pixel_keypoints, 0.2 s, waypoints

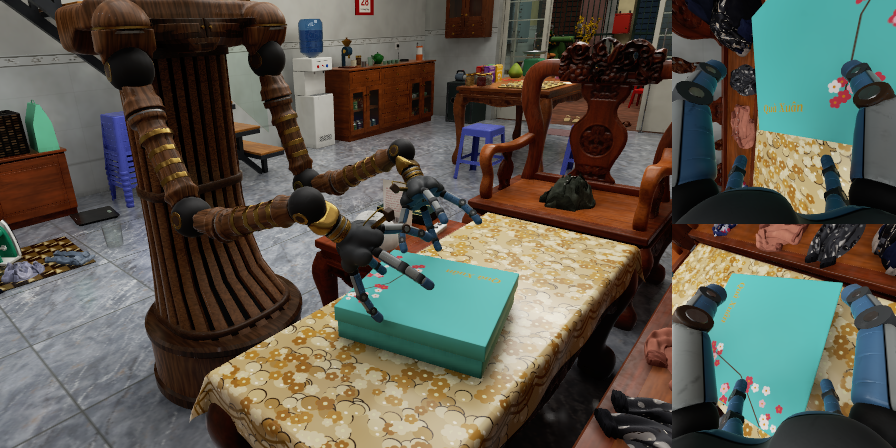R 153 120 1113, 76 56 31, -54 82 -16, 195, tips 0 -110 179, 109 0 179, 0 109 179, -110 0 179. L 291 26 1338, 33 86 -39, -93 35 -1, 195, tips 0 110 179, 110 0 179, 0 -110 179, -109 0 179. Camera 714, -4 -93 -37

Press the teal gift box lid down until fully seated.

R534525491599515475546625498t500500500i500500500m500500500r500500499 L590453490575527480644487502t500500500r499500500
